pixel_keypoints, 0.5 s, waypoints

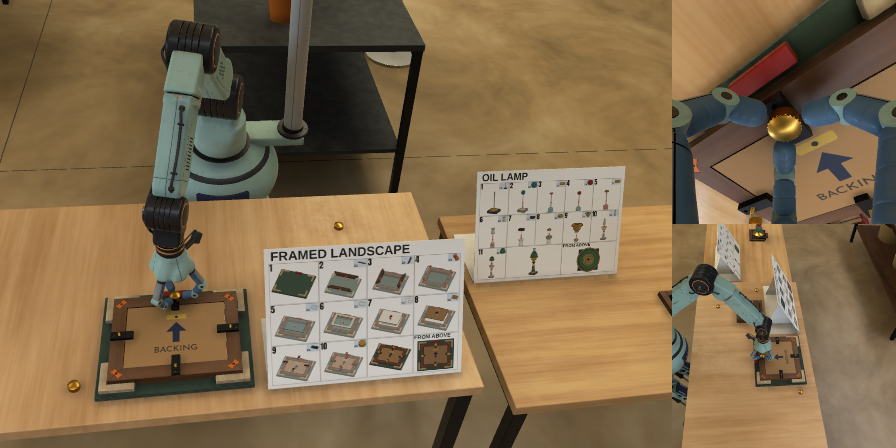R -360 164 1534, -9 74 66, 55 59 -59, 29, tips 0 -22 132, 20 12 132, -19 12 132. Base. Camera 1221, 8 -74 -67

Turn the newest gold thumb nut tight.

R336552500330609488349607512t500500500i500500500m501499500 B499500500
